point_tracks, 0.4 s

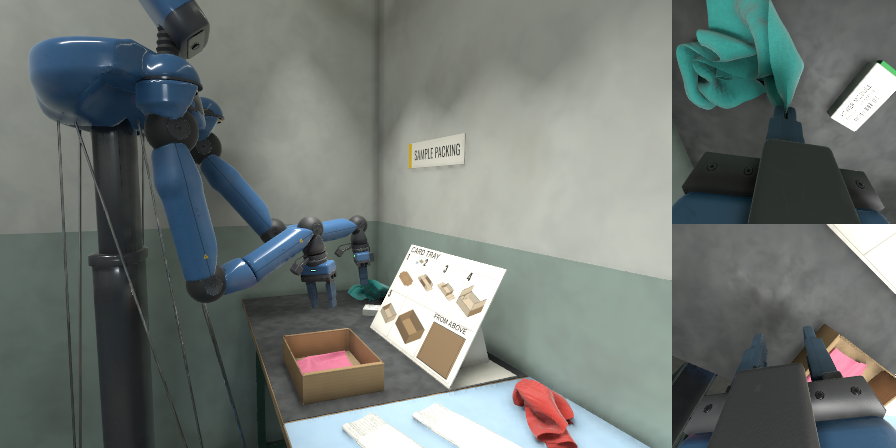R -36 231 1179, 17 97 16, 89 -8 -44, 49. L 109 223 1548, 12 98 14, 12 12 -99, 3. Base. Camera 462, -1 -100 -10
0: (315.7, 262.6, 1.160)
1: (312.7, 301.6, 1.195)
2: (333.3, 301.8, 1.164)
10: (359.6, 250.6, 1.532)
11: (363.7, 281.7, 1.537)
12: (362.6, 280.1, 1.560)
base: (0.000, 0.000, 0.000)

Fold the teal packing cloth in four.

0: (315.5, 262.5, 1.160)
1: (312.6, 301.5, 1.195)
2: (333.1, 301.7, 1.164)
10: (350.2, 241.3, 1.527)
11: (356.1, 272.1, 1.537)
12: (356.4, 270.2, 1.559)
